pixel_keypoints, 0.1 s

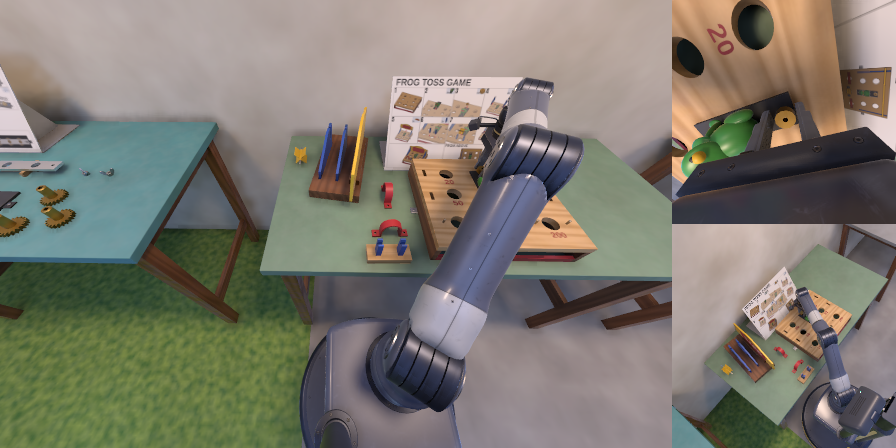R 465 -172 717, 0 60 80, 7 -80 60, 34. Base. Head 0 53. Camera 561, 0 -60 -80

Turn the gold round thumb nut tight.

R665367502650426503637411499
